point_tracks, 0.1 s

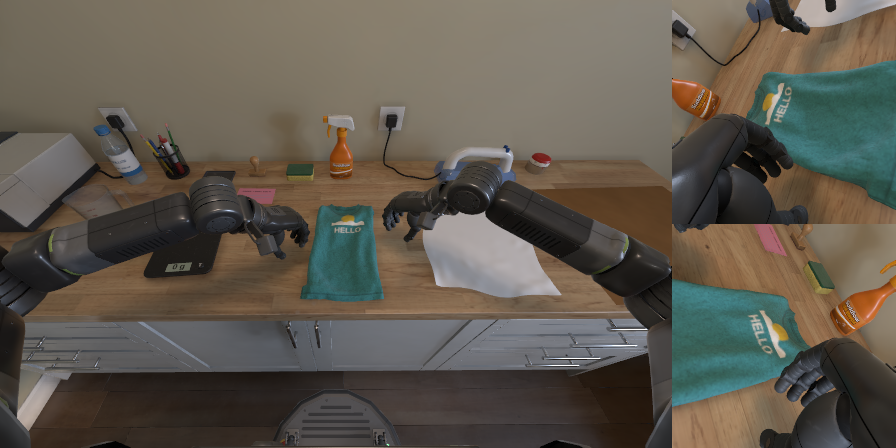R 156 18 620, 0 67 75, -67 -55 49, 36, tips 15 22 125, 21 72 125, 4 72 125, -13 73 122, -27 75 109. L -103 55 580, 0 67 74, -71 52 -47, 36, tips 15 -21 124, 21 -72 125, 4 -72 125, -13 -73 122, -28 -75 109. Base. Head 0 48. Camera 1480, 0 -67 -74
0: (408.5, 193.6, 0.531)
1: (407.0, 236.7, 0.606)
2: (389.1, 223.9, 0.634)
3: (0.015, 0.022, 0.125)
4: (0.021, 0.072, 0.125)
5: (0.004, 0.072, 0.125)
6: (-0.013, 0.073, 0.122)
7: (-0.027, 0.075, 0.109)
10: (282.5, 210.2, 0.491)
11: (280.6, 254.0, 0.566)
12: (299.8, 240.1, 0.593)
13: (0.015, -0.021, 0.124)
14: (0.021, -0.072, 0.125)
15: (0.004, -0.072, 0.125)
16: (-0.013, -0.073, 0.122)
17: (-0.028, -0.075, 0.109)
base: (0.000, 0.000, 0.000)
head: (-0.001, 0.836)

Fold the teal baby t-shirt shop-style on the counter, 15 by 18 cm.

0: (405.6, 197.5, 0.523)
1: (404.3, 240.0, 0.600)
2: (386.5, 228.1, 0.625)
3: (0.015, 0.023, 0.125)
4: (0.021, 0.070, 0.125)
5: (0.004, 0.070, 0.125)
6: (-0.013, 0.071, 0.122)
7: (-0.027, 0.074, 0.109)
10: (283.5, 206.6, 0.497)
11: (282.9, 248.9, 0.576)
12: (299.2, 238.2, 0.597)
13: (0.016, -0.027, 0.124)
14: (0.021, -0.070, 0.125)
16: (-0.013, -0.072, 0.122)
17: (-0.028, -0.073, 0.109)
head: (-0.004, 0.834)
